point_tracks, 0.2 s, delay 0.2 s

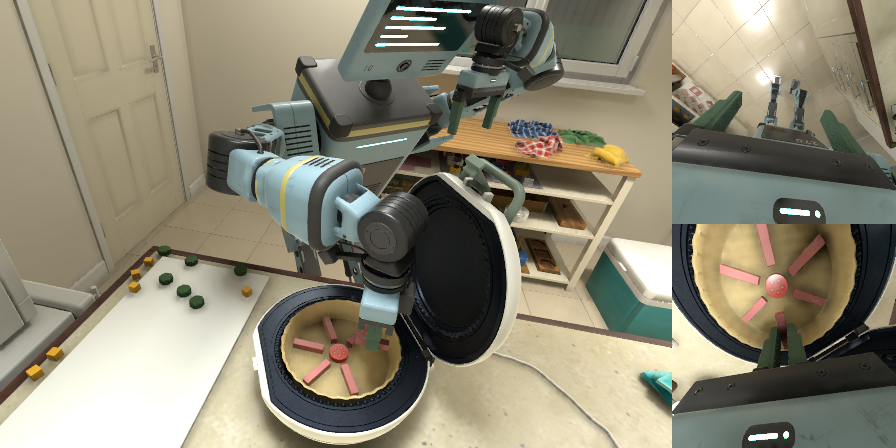R 58 177 578, -7 84 54, 21 -52 83, 11. L 314 -229 868, -7 83 55, -85 24 -48, 110. Base. Camera 571, 7 -83 -55
0: (382.9, 278.3, 0.513)
1: (371.1, 344.6, 0.566)
2: (373.7, 329.2, 0.591)
10: (484.7, 70.5, 0.802)
11: (450.3, 128.2, 0.837)
12: (487.8, 121.9, 0.899)
base: (0.000, 0.000, 0.000)

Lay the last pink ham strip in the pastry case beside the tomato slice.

0: (382.4, 283.5, 0.519)
1: (370.9, 348.3, 0.572)
2: (373.3, 333.5, 0.597)
10: (484.6, 70.5, 0.802)
11: (450.2, 128.2, 0.837)
12: (487.7, 121.9, 0.899)
